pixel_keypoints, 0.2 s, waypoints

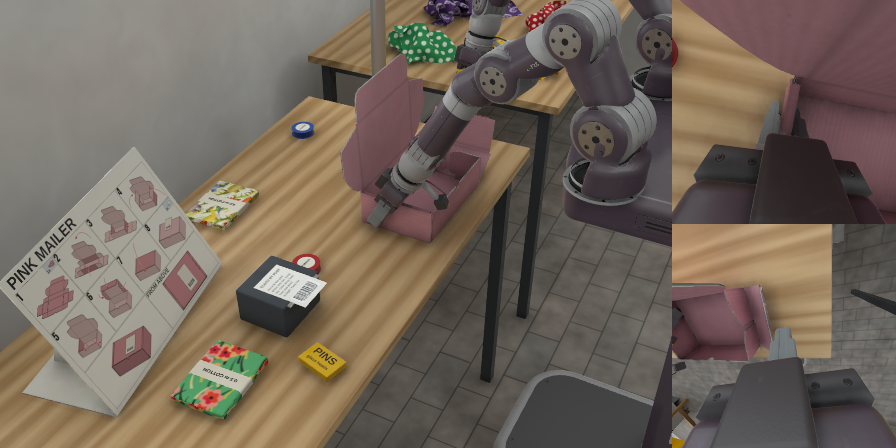R 305 -299 1929, -17 86 49, 49 -36 79, 0. L 90 -15 1767, -41 58 71, 51 -50 70, 15. Base. Camera 1076, -5 -80 -60

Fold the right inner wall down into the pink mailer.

R639260521621333512624332513 L566442503543487501537497504 B500500500
